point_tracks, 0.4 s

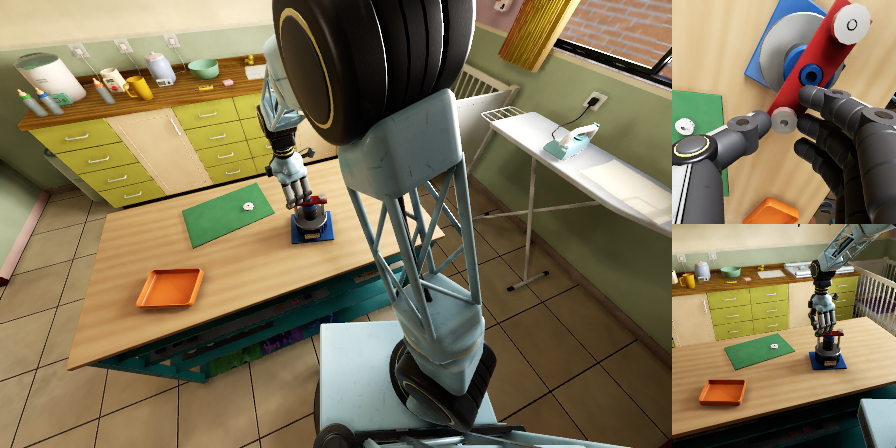R -150 -97 817, 0 61 80, 58 65 -49, 24, tips 0 -25 176, 30 22 178, 0 23 178, -30 23 178. Camera 784, 0 -61 -79
0: (286.2, 167.6, 0.721)
1: (288.8, 191.3, 0.828)
2: (295.0, 198.8, 0.806)
3: (0.000, -0.025, 0.176)
4: (0.030, 0.022, 0.178)
5: (0.000, 0.023, 0.178)
6: (-0.030, 0.023, 0.178)

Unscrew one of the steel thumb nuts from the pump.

0: (286.5, 167.5, 0.722)
1: (289.9, 192.6, 0.824)
2: (294.1, 197.2, 0.810)
3: (0.000, -0.013, 0.171)
4: (0.030, 0.017, 0.176)
5: (0.000, 0.017, 0.176)
6: (-0.030, 0.018, 0.176)
